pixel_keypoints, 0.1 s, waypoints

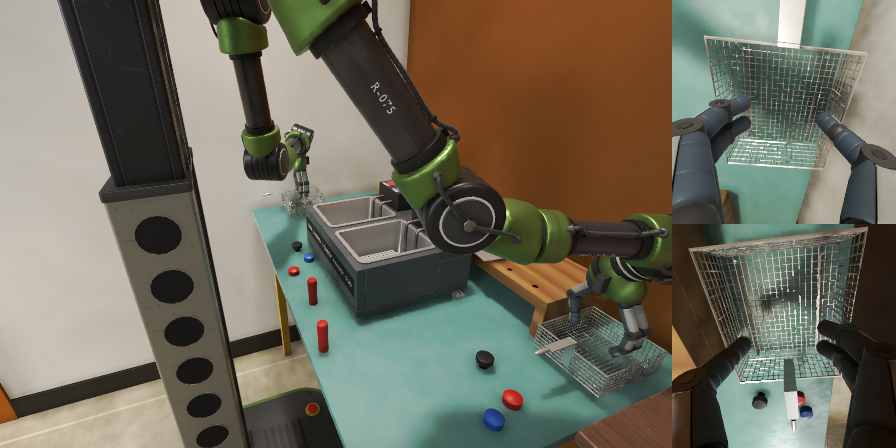R 485 200 659, 3 90 43, 34 39 -85, 68, tips 0 -43 146, 12 42 147, -12 42 147. L -141 -134 1407, 3 90 43, -34 -39 85, 68, tips 0 43 146, 12 -42 147, -12 -42 147. Base. Camera 1321, -3 -90 -43

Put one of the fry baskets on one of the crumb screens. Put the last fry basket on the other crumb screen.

R773595516733649517780699512t500496500i500504500m500504500 L462413507461450510468462504t500504500i500495500m500496500 B500500500
